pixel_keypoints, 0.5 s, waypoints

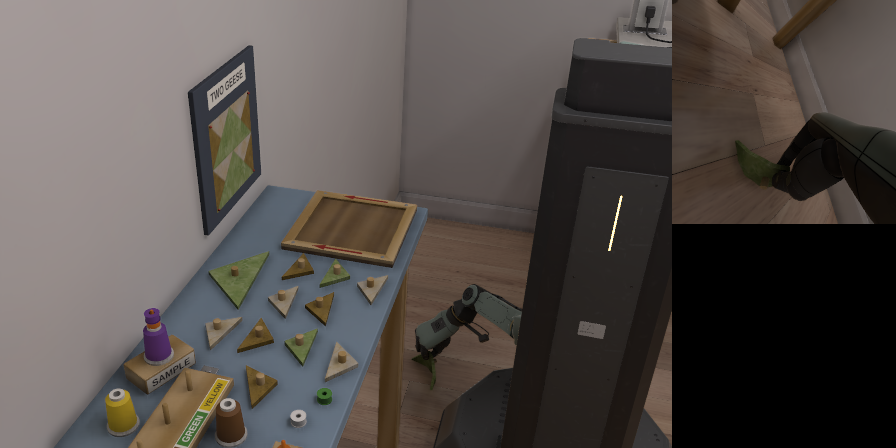R 286 399 2272, -4 62 78, -95 21 -22, 0, tips 20 43 149, 22 66 151, 8 52 80, -13 49 72. Base. Camera 1603, -1 -86 -52

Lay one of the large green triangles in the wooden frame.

R597656496595684496589687496t501508498i501492497m500501496r500501496 B500500500
